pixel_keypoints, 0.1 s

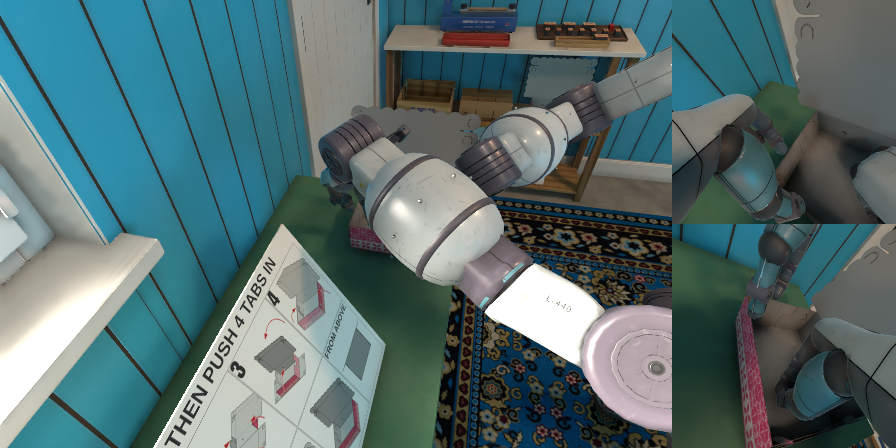R 177 20 891, 6 73 68, -63 -50 59, 0, tips 18 51 152, 26 63 154, 9 56 78. L 46 -26 863, 32 68 66, 59 40 -70, 41, tips 21 -12 154, 25 -93 155, 8 -54 93. Base. Camera 1391, -8 -73 -68

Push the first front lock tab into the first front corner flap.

R583459517582525517576518516t507527489i504475488m500499501 L500419516529487522512464525t501500500i497490500m500500499 B500500500
